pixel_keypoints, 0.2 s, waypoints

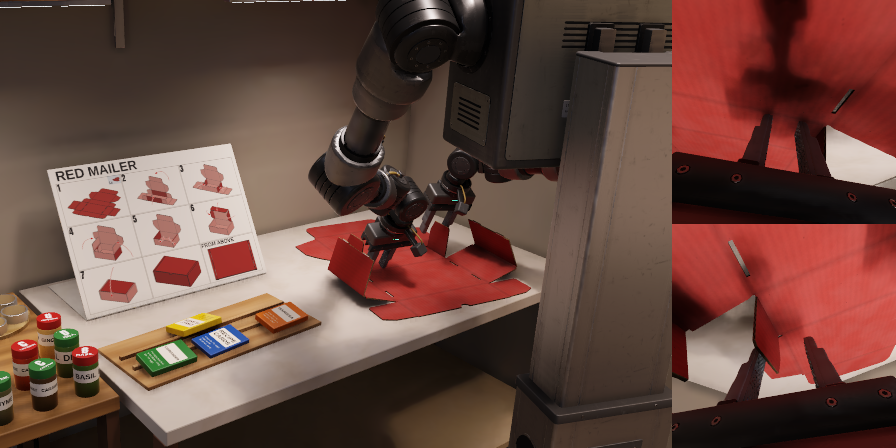R 236 8 1991, -28 73 62, -91 0 -41, 46. L 92 89 1890, -27 69 68, -87 12 -47, 28. Base. Camera 741, 5 -94 -34

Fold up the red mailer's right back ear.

R616448500609504500586504500 L555507500527564498551559502 B500500500
